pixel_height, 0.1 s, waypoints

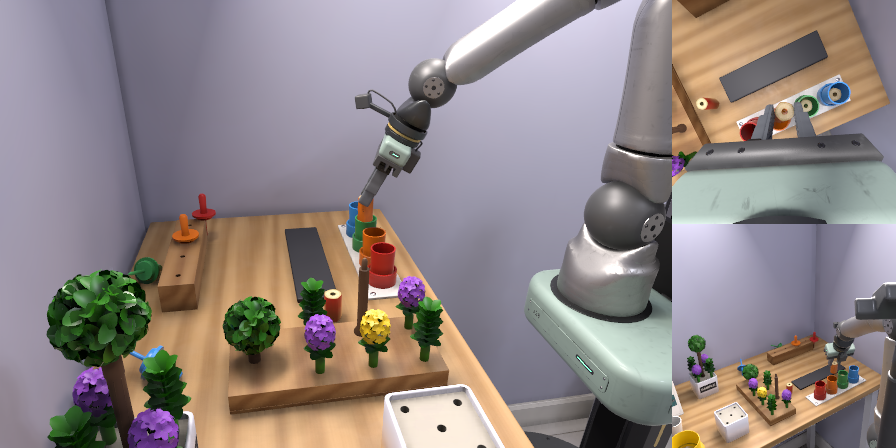R 61 323 805, -43 90 8, 17 0 99, 28. Base. Camera 462, 1 43 90, 100 -1 0

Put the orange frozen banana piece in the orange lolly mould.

R376203129500498500496 B500499500
